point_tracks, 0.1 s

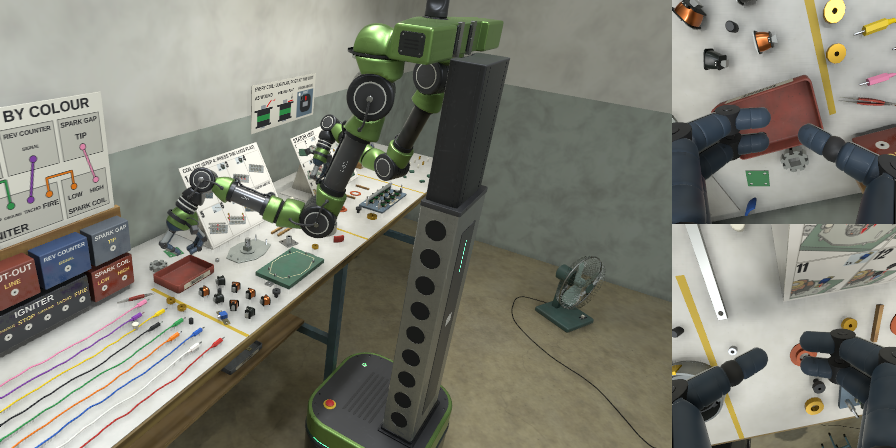R -64 -181 2128, -5 83 56, 52 -45 72, 25, tips 0 -22 129, 12 21 131, -12 20 131. L -452 89 1513, -8 89 45, -81 20 -55, 22, tips 0 20 129, 12 -19 131, -12 -19 131. Base. Camera 914, 9 -89 -45
0: (320.6, 154.1, 2.061)
1: (316.8, 182.1, 2.112)
2: (322.6, 177.9, 2.145)
3: (0.000, -0.022, 0.129)
4: (0.012, 0.021, 0.131)
5: (-0.012, 0.020, 0.131)
10: (181.3, 216.8, 1.460)
11: (176.5, 254.5, 1.502)
12: (190.2, 251.2, 1.525)
13: (0.000, 0.020, 0.129)
14: (0.012, -0.019, 0.131)
15: (-0.012, -0.019, 0.131)
base: (0.000, 0.000, 0.000)

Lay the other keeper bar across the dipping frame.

0: (320.9, 154.1, 2.062)
1: (317.0, 182.1, 2.112)
2: (322.9, 177.9, 2.145)
5: (-0.012, 0.020, 0.130)
10: (181.8, 216.6, 1.460)
11: (176.9, 254.2, 1.502)
12: (190.6, 251.0, 1.525)
14: (0.012, -0.018, 0.131)
15: (-0.012, -0.018, 0.131)
base: (0.003, 0.032, 0.000)
